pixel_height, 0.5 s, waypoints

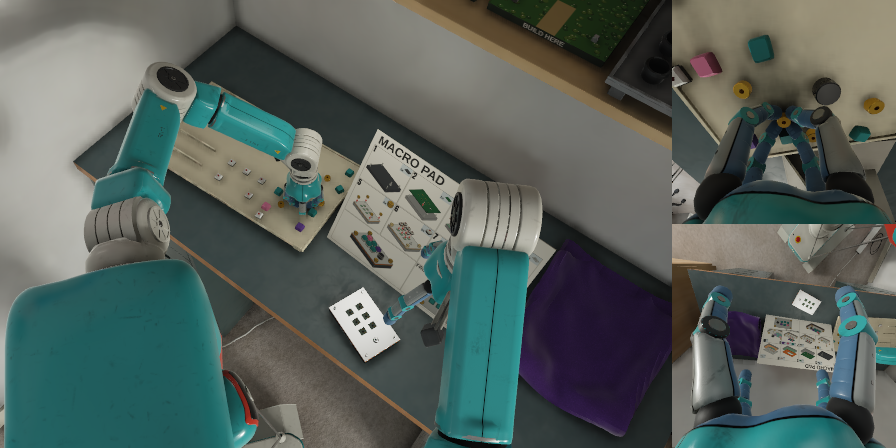R 163 686 269, 0 100 0, -26 0 97, 126, tips 0 -73 123, 72 0 123, 0 72 123, -72 0 123. L -28 1206 715, -1 100 1, 4 -1 100, 11, tips 0 12 123, 12 0 123, 0 -12 123, -12 0 123. Base. Camera 1245, 3 88 48, 100 -4 0

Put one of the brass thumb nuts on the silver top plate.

R446303559 L303200054500500500489t500491495i486500492m500513493r513500493
